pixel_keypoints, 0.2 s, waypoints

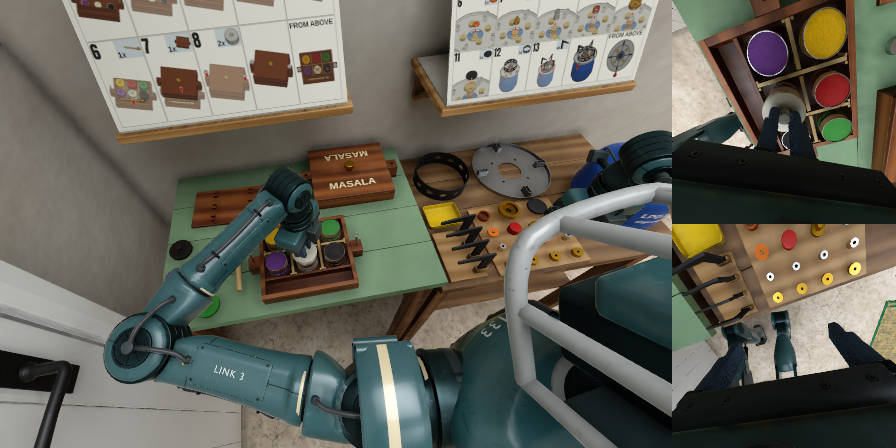R 462 19 606, 3 54 84, 100 -7 1, 110. L -72 55 675, 3 54 84, 35 -80 50, 14. Base. Camera 686, -3 -54 -84

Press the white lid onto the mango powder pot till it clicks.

R768458500 L460491501470528498465542503 B500500500
